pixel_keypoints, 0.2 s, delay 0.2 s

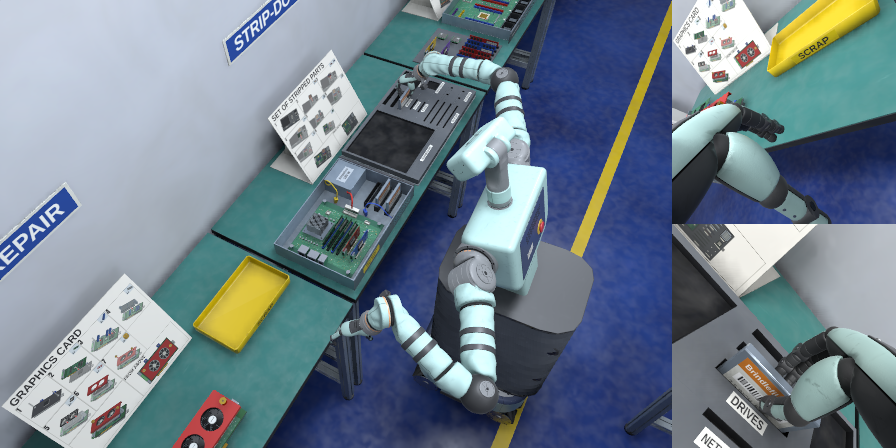R 275 -516 2156, 5 58 82, -88 -36 31, 18, tips 13 24 104, 18 54 105, 3 55 105. L 45 319 1502, 6 60 80, 100 -7 -3, 81, tips 13 10 103, 18 -89 104, 3 -90 105. Base. Camera 1511, -6 -59 -80

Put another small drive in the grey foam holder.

R568261477572301477560295479t500500500i500501500m500500500 L513640500533668500497671500 B500500500
